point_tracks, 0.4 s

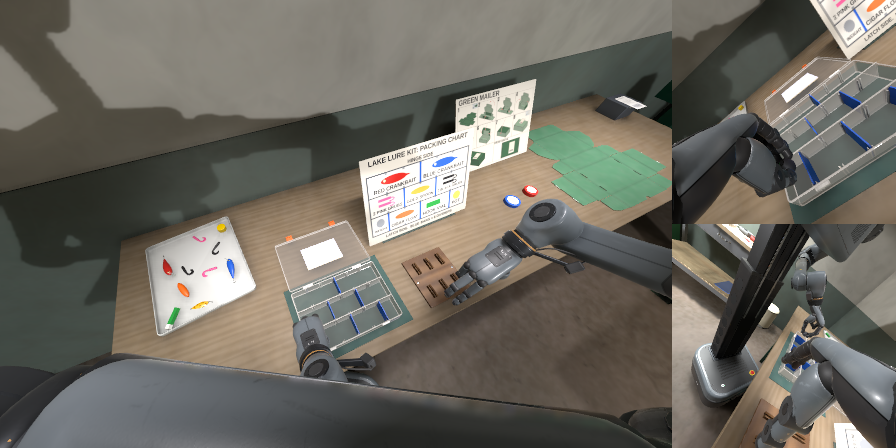R 332 157 595, -5 62 78, -91 29 -29, 96, tips 17 -13 122, 29 102 125, 6 107 125, -13 40 66. L -48 285 606, -2 55 83, 41 76 -50, 14, tips 17 -32 124, 25 -62 125, 6 -62 124, -14 -43 57. Base. Head 6 54. Camera 729, 0 -58 -81
0: (498.5, 262.7, 0.501)
1: (487.4, 278.5, 0.612)
2: (452.1, 296.0, 0.578)
3: (0.017, -0.013, 0.122)
4: (0.029, 0.102, 0.125)
5: (0.006, 0.107, 0.125)
6: (-0.013, 0.040, 0.066)
10: (312.8, 327.5, 0.506)
11: (318.2, 343.5, 0.598)
12: (313.2, 330.2, 0.614)
13: (0.017, -0.032, 0.124)
14: (0.025, -0.062, 0.125)
15: (0.006, -0.062, 0.124)
16: (-0.014, -0.043, 0.057)
base: (0.000, 0.000, 0.000)
head: (0.105, 0.946)

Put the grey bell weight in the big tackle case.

0: (498.5, 262.8, 0.501)
1: (487.4, 278.6, 0.612)
2: (452.1, 296.0, 0.578)
4: (0.030, 0.106, 0.123)
10: (312.8, 328.3, 0.507)
11: (317.2, 341.4, 0.602)
12: (314.2, 333.5, 0.612)
13: (0.018, -0.041, 0.122)
14: (0.025, -0.057, 0.124)
15: (0.006, -0.058, 0.123)
16: (-0.013, -0.043, 0.057)
